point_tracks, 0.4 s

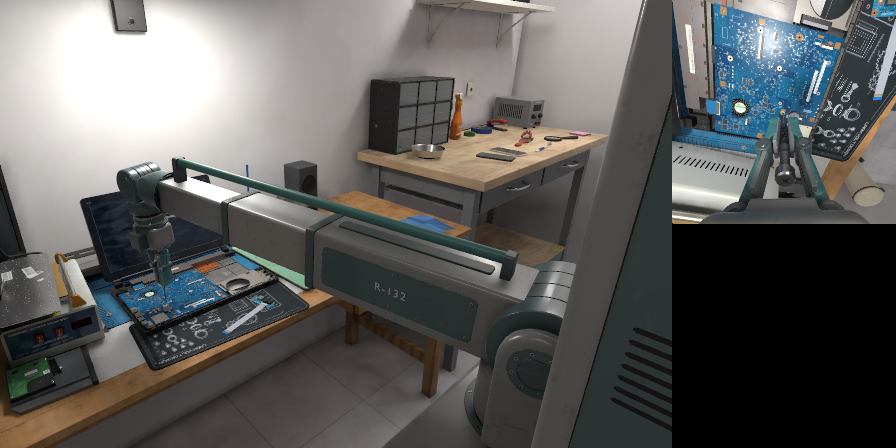R -390 120 974, 3 91 42, 85 20 -50, 10. Base. Camera 576, 1 -92 -38
0: (151.7, 228.2, 0.923)
1: (158.8, 274.2, 0.981)
2: (167.2, 277.6, 0.966)
base: (0.000, 0.000, 0.000)

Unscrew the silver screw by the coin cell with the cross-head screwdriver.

0: (150.6, 228.0, 0.925)
1: (163.3, 274.9, 0.979)
2: (160.0, 279.3, 0.960)
